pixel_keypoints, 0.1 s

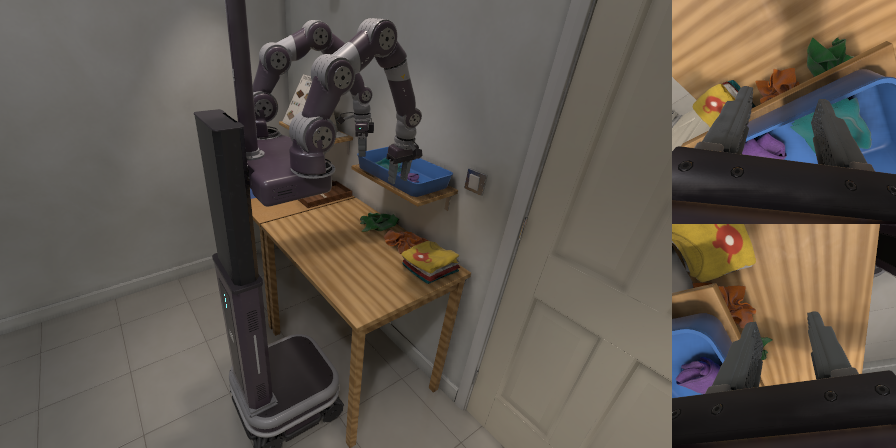R 219 -162 1320, -6 82 57, -85 25 -46, 45. L 110 -301 1536, 5 87 49, 13 -49 86, 58. Base. Camera 951, 2 -86 -50

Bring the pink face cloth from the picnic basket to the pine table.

R564382503565427503551432503 L523347494526387493522396494 B500500500
